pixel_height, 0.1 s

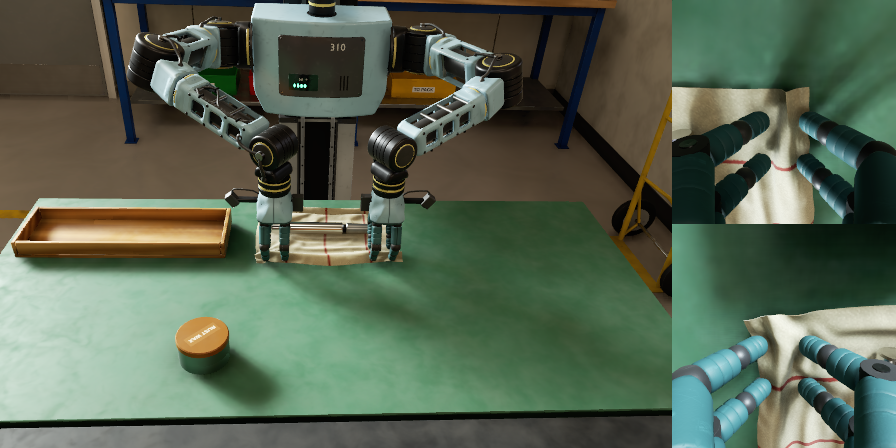R -91 687 933, 0 100 0, -4 0 100, 22, tips 19 -19 131, 19 19 131, -19 19 131, -19 -18 131. L 119 687 944, 0 100 0, 4 0 -100, 21, tips 19 19 131, 19 -18 131, -19 -18 131, -19 18 131. Base. Camera 706, 2 56 83, 100 -4 0

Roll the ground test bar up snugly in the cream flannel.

R275250013500500500501t500500500i500501500m500501500r500499500 L380250013500500500501t500500500i500499500m500500500r500500500 B500500500
